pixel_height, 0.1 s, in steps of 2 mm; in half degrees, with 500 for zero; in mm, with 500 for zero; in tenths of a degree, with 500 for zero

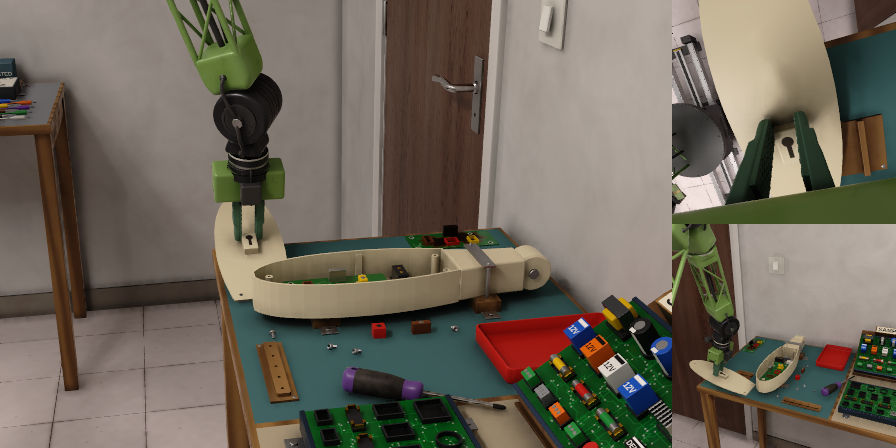R -145 569 1415, -5 97 23, 98 1 20, 23. Base. Camera 1414, 0 36 93, 100 0 0

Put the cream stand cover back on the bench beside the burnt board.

R247224434500500500477 B500500500
